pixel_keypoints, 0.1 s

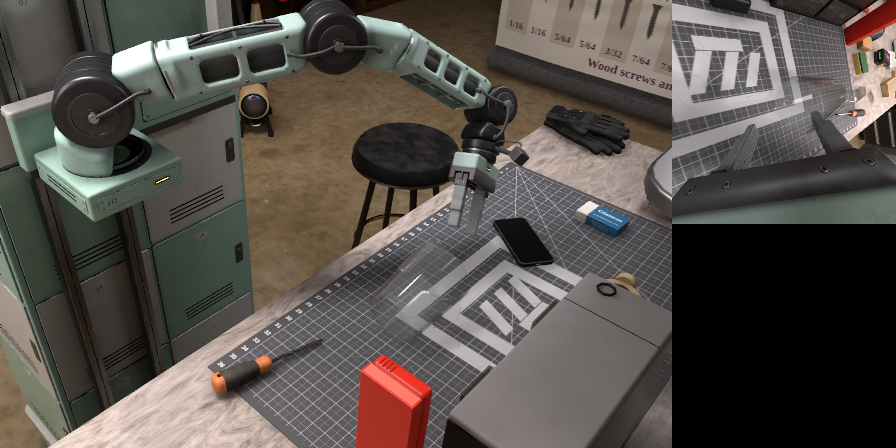R 233 0 1167, -23 97 -5, -54 -17 -82, 74. Camera 819, 2 -81 -59

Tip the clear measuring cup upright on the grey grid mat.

R638413498
